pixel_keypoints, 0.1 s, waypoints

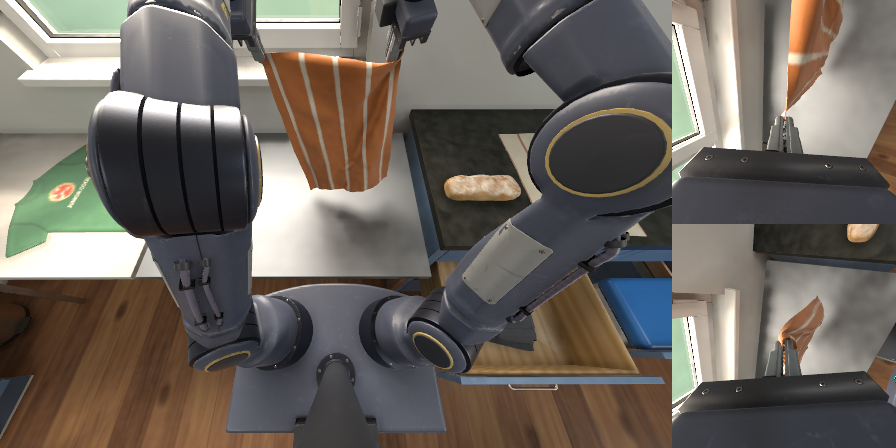R 109 -336 437, 0 5 100, 26 96 -5, 2. L -152 -336 436, 0 5 100, 0 100 -5, 2. Base. Head 0 62. Camera 1102, 0 -47 -88

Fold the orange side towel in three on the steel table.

R575143500552233500556252500 L392142501422248501422236501 B500501500 E495499
